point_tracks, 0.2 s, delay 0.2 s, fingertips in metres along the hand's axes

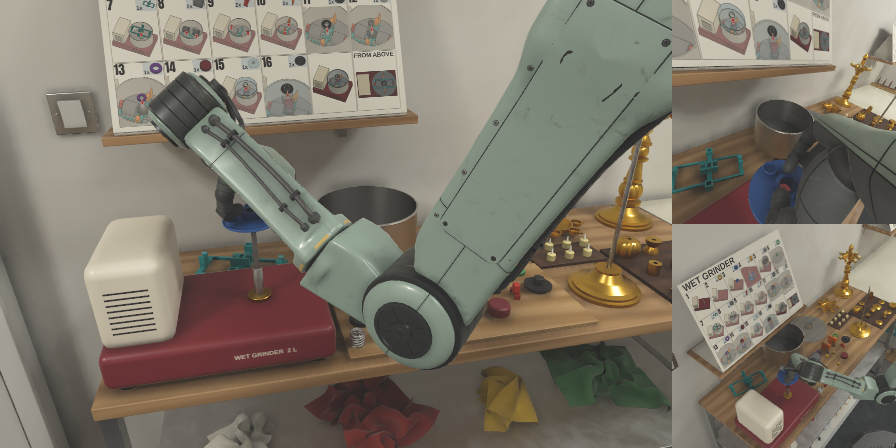R -139 -20 808, -22 70 68, 75 -32 58, 13, tips 22 34 129, 23 76 131, 8 54 75, -13 52 68. Base. Camera 562, -3 -90 -43
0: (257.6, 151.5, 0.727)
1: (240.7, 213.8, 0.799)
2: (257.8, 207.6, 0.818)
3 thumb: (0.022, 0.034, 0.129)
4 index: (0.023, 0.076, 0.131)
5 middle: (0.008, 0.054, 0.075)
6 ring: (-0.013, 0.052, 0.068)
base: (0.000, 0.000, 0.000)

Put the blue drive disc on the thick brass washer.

0: (261.4, 174.9, 0.746)
1: (247.0, 233.0, 0.819)
2: (257.1, 229.1, 0.831)
3 thumb: (0.022, 0.038, 0.127)
4 index: (0.024, 0.070, 0.128)
5 middle: (0.008, 0.053, 0.076)
